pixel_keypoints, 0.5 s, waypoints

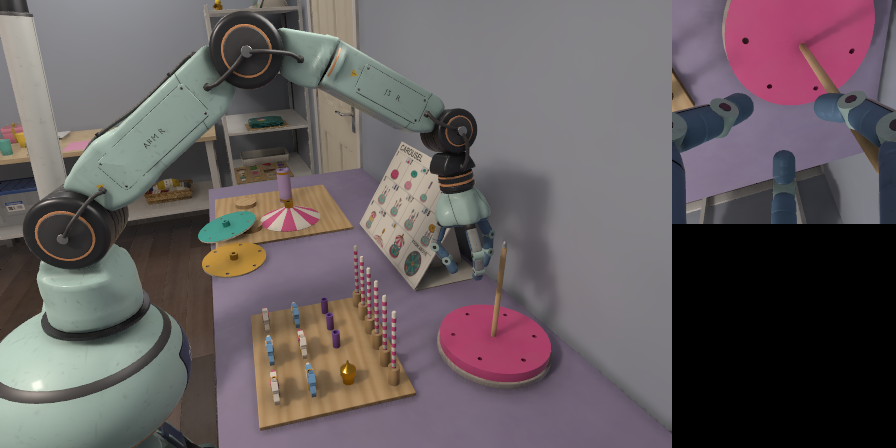R 249 77 797, 24 93 26, 85 -7 -52, 48, tips 0 -32 147, 28 16 147, -28 16 147. Base. Camera 616, -5 -90 -42

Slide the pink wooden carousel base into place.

R614499603616591561651580554t500500500i501500500m499500500 B500500500
